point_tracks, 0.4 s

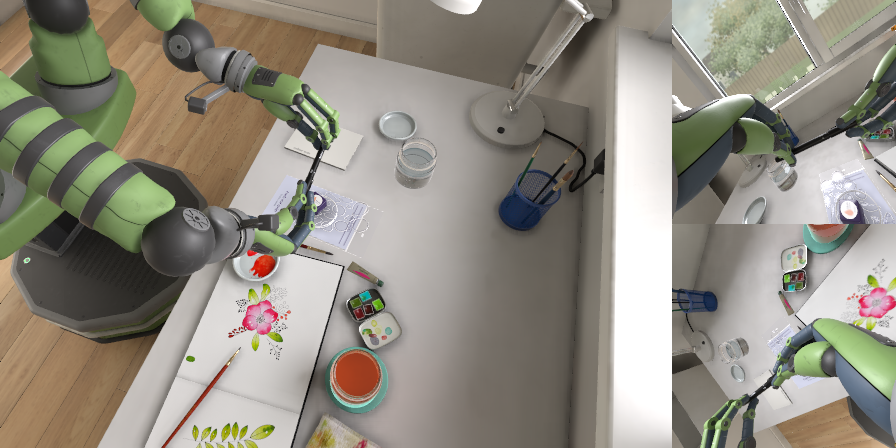R -58 -52 678, 31 -67 67, 32 74 59, 3, tips 17 36 146, 24 55 144, 7 53 146. L -29 -143 722, 54 55 63, -77 3 64, 7, tips 16 -34 147, 23 -55 145, 7 -55 144. Camera 741, 1 -49 -87
0: (268.1, 243.1, 0.597)
1: (296.6, 185.1, 0.671)
2: (301.8, 196.4, 0.685)
3: (0.017, 0.036, 0.146)
4: (0.024, 0.055, 0.144)
5: (0.007, 0.053, 0.146)
10: (273.7, 86.7, 0.647)
11: (312.3, 140.9, 0.731)
12: (323.8, 138.5, 0.714)
13: (0.016, -0.034, 0.147)
14: (0.023, -0.055, 0.145)
15: (0.007, -0.055, 0.144)

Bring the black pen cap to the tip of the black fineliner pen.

0: (268.3, 242.9, 0.598)
1: (297.1, 185.7, 0.673)
2: (301.6, 195.5, 0.684)
3: (0.018, 0.046, 0.145)
4: (0.023, 0.047, 0.142)
5: (0.007, 0.049, 0.144)
10: (273.5, 86.9, 0.646)
11: (311.5, 141.2, 0.731)
12: (324.2, 138.6, 0.713)
13: (0.016, -0.032, 0.147)
14: (0.023, -0.057, 0.144)
15: (0.007, -0.057, 0.144)
